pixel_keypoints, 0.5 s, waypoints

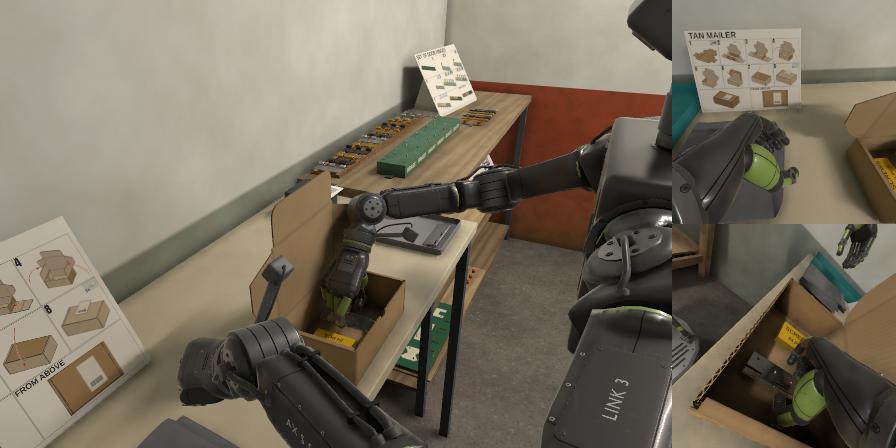R 31 191 1027, 2 90 43, -46 39 -80, 29, tips 16 16 107, 16 78 108, 6 43 74, -10 41 64, -22 40 58. L -135 200 684, 16 49 86, 97 9 -23, 36, tips 15 -21 124, 21 -72 126, 4 -73 125, -12 -73 121, -27 -75 110. Base. Camera 638, -2 -90 -44

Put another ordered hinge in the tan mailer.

R523490475528564476517581476t500500500i500500500m500500500r500499502l501499502 L364684500418726500379716500t500499500i500500500m500499500r500500500l500500500 B500500500
